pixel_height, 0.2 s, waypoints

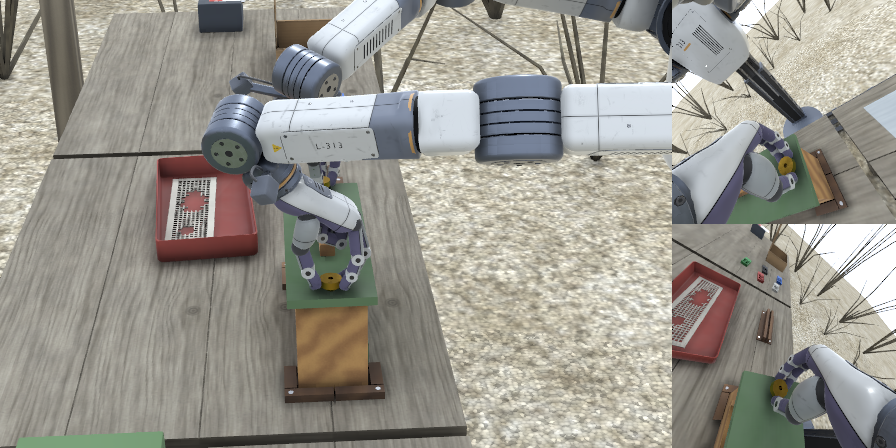R -29 685 1494, 0 100 0, 29 0 96, 18, tips 15 30 124, 23 65 126, 6 61 126, -10 43 56, -22 41 51. L -16 685 1203, 0 100 1, -98 0 -18, 20, tips 15 -29 124, 23 -63 125, 6 -64 125, -10 -43 56, -22 -41 51. Base. Camera 850, -1 45 89, 100 1 0

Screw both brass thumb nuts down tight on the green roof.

R321178166500525500485t503514496i499489496m501495498r500499500l501500501 L330276166499525500485t500481494i499508497m499509496r500500500l500500500 B500500500
